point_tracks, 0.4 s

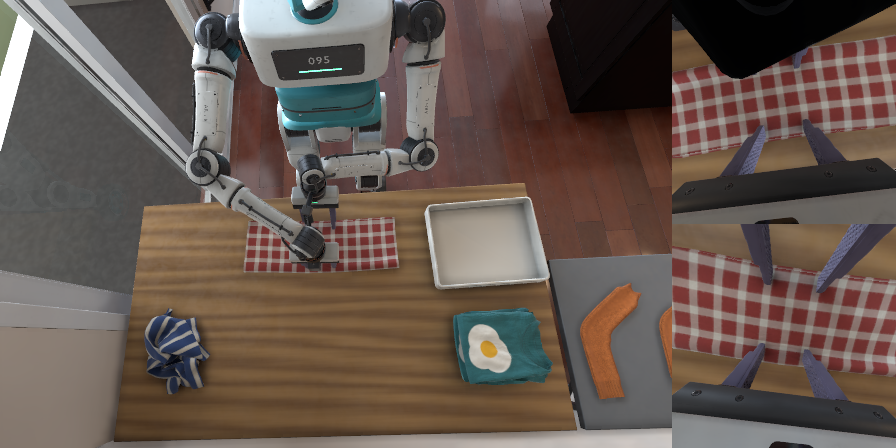R -47 121 1105, 7 30 95, 100 -2 -7, 70. L -48 2 1139, 6 54 84, -100 2 6, 70. Base. Camera 1899, -7 -30 -95
0: (314.7, 253.9, 0.991)
1: (304.9, 262.9, 1.108)
2: (334.3, 262.5, 1.102)
10: (315.4, 200.9, 1.039)
11: (305.4, 223.9, 1.142)
12: (333.9, 223.4, 1.137)
base: (0.000, 0.000, 0.000)

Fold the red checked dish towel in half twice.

0: (314.8, 254.2, 0.993)
1: (306.9, 263.0, 1.110)
2: (332.4, 262.7, 1.105)
10: (315.5, 201.2, 1.041)
11: (307.0, 224.1, 1.144)
12: (332.3, 223.6, 1.139)
